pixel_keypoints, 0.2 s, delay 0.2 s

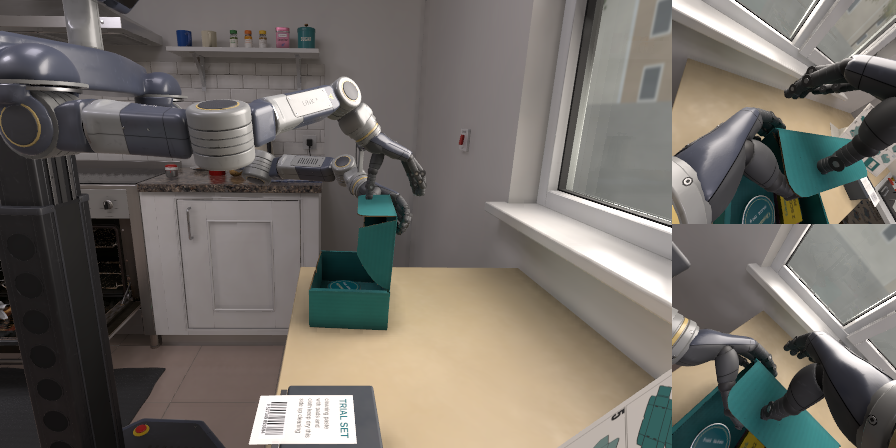R 129 -72 902, 7 96 28, 98 -12 18, 95, tips 17 -8 124, 21 102 125, 4 102 125, -12 103 122, -27 100 105. L 112 -17 919, -13 57 -81, -98 -21 2, 85, tips 16 9 122, 21 -93 125, 4 -89 126, -12 -91 122, -28 -90 109. Base. Camera 1231, 1 -97 -26

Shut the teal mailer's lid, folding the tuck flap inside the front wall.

R554371500533456501579448499t500504501i500500500m500501500r500501499l500502500 L547448500520479500570495500t500503501i500488499m500484499r499485500l501487494 B500500500
